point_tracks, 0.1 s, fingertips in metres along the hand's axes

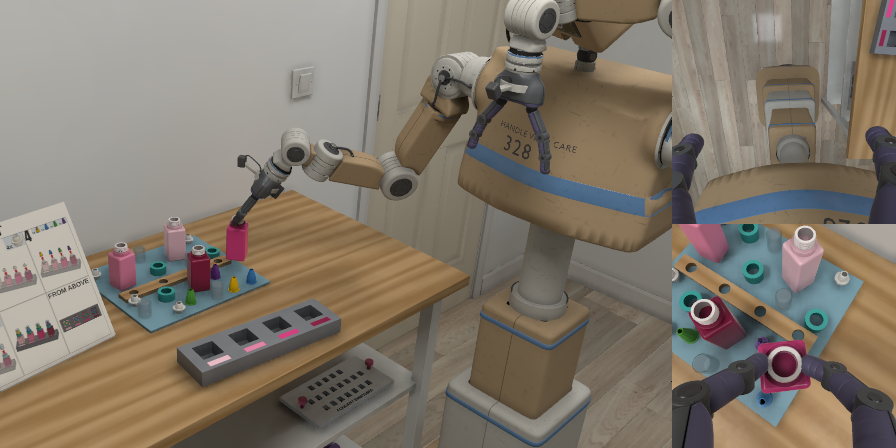R -229 -16 1855, -59 66 46, 23 -41 88, 23, tips 0 -20 146, 0 20 146. L 300 -123 1363, -7 90 44, -72 -35 61, 126, tips 0 75 146, 0 -74 147. Base. Camera 973, 7 -90 -44
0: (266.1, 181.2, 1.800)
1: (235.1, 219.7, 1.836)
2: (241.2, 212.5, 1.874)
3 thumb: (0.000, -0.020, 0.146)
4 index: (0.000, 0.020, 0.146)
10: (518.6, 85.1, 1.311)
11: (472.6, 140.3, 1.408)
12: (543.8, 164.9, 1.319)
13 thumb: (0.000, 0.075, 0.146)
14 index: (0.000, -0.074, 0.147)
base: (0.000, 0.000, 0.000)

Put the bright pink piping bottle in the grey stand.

0: (274.1, 185.4, 1.768)
1: (243.3, 225.0, 1.802)
2: (245.8, 219.8, 1.828)
3 thumb: (0.000, -0.009, 0.142)
4 index: (0.000, 0.004, 0.140)
10: (518.8, 85.2, 1.311)
11: (472.7, 140.4, 1.407)
12: (543.9, 165.1, 1.319)
